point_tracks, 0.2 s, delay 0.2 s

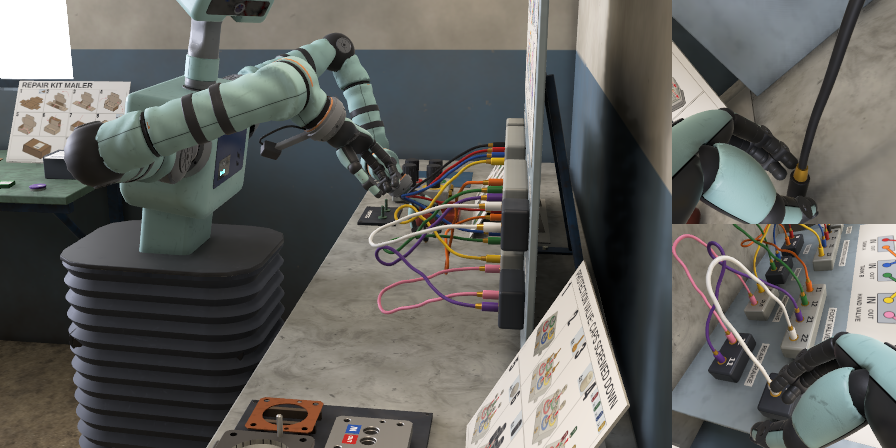R 66 -53 1303, 54 84 -8, 51 -24 83, 27, tips 13 19 105, 18 59 105, 3 59 105. L 216 23 2179, 9 98 16, -99 8 9, 27, tips 13 -20 105, 18 -59 106, 3 -59 106. Base. Camera 659, -2 -96 -28
0: (336.2, 116.4, 1.313)
1: (373.6, 189.5, 1.283)
2: (389.0, 182.5, 1.323)
3: (0.013, 0.019, 0.105)
4: (0.018, 0.059, 0.105)
5: (0.003, 0.059, 0.105)
10: (421.4, 182.9, 2.160)
11: (415.5, 233.3, 2.181)
12: (435.0, 231.8, 2.177)
13: (0.013, -0.020, 0.105)
14: (0.018, -0.059, 0.106)
15: (0.003, -0.059, 0.106)
base: (0.000, 0.000, 0.000)

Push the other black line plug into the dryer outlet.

0: (336.1, 116.2, 1.313)
1: (373.5, 189.2, 1.284)
2: (388.9, 182.3, 1.323)
3: (0.012, 0.019, 0.105)
4: (0.018, 0.060, 0.105)
5: (0.003, 0.060, 0.106)
10: (421.3, 183.1, 2.160)
11: (417.7, 233.3, 2.181)
12: (432.7, 232.2, 2.178)
13: (0.013, -0.026, 0.105)
14: (0.018, -0.053, 0.106)
15: (0.003, -0.053, 0.106)
